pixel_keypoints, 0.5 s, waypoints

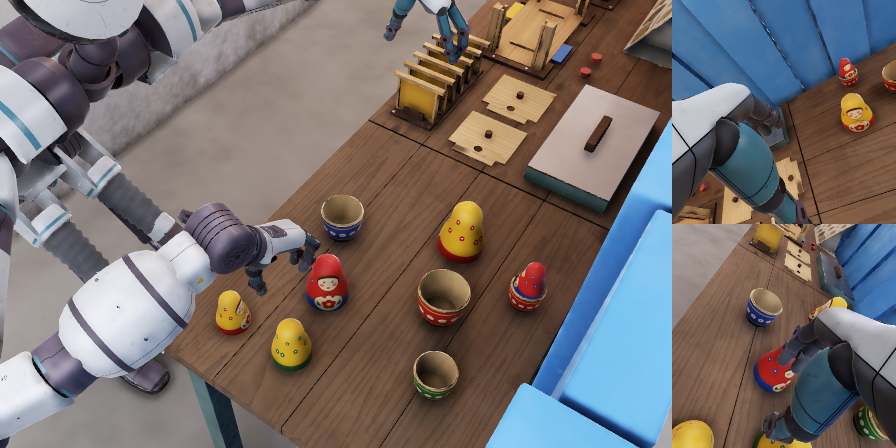R -101 91 1214, 0 64 77, 73 -52 44, 67, tips 22 14 153, 34 101 154, 9 101 154. L 174 -366 1344, 0 64 76, -88 -37 31, 119, tips 21 13 152, 30 -130 154, 6 -130 154. Camera 1135, 0 -64 -77

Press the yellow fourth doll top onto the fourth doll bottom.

R384531511374613508409565514t500500500i500501500m500500500 L591151500554215500616245500
